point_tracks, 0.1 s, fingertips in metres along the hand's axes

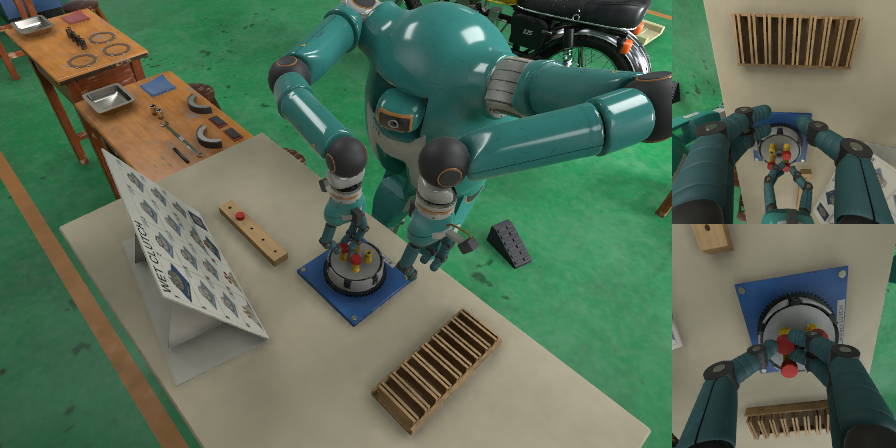R 15 44 978, -2 68 73, 81 -42 41, 10, tips 0 -15 145, 12 12 146, -12 13 146. L 151 76 819, 0 69 72, -76 47 -45, 27, tips 0 23 145, 12 -22 146, -12 -22 146. Base. Camera 848, 1 -69 -72
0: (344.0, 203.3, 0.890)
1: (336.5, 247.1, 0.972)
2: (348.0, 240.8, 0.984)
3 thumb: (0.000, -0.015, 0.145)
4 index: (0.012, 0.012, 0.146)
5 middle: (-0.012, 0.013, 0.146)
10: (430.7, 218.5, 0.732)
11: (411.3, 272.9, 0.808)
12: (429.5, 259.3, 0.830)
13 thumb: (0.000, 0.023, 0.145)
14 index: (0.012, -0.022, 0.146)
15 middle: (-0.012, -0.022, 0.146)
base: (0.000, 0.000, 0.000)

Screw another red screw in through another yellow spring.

0: (344.4, 202.5, 0.890)
1: (338.0, 243.8, 0.977)
2: (347.4, 243.1, 0.978)
3 thumb: (0.000, 0.005, 0.135)
4 index: (0.012, -0.004, 0.139)
5 middle: (-0.012, -0.002, 0.140)
10: (431.0, 218.3, 0.732)
11: (411.4, 272.8, 0.808)
12: (429.7, 259.1, 0.830)
13 thumb: (0.000, 0.024, 0.145)
15 middle: (-0.012, -0.021, 0.146)
